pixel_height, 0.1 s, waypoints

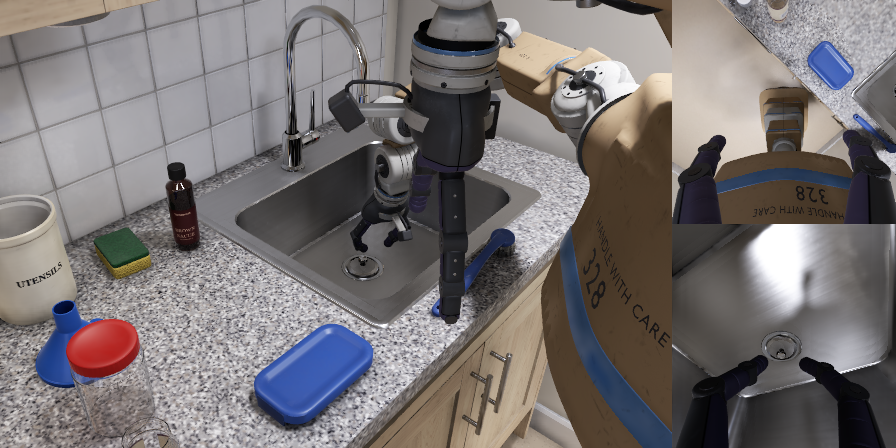R 84 716 973, -11 95 30, -94 0 -34, 34, tips 0 -26 146, 0 25 146. L 84 310 419, 0 100 0, -5 0 100, 126, tips 0 75 146, 0 -74 147. Camera 832, 0 57 82, 100 -1 0

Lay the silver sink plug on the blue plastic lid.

R375253090500500500500t500500500i500500500 L428268497500500500500
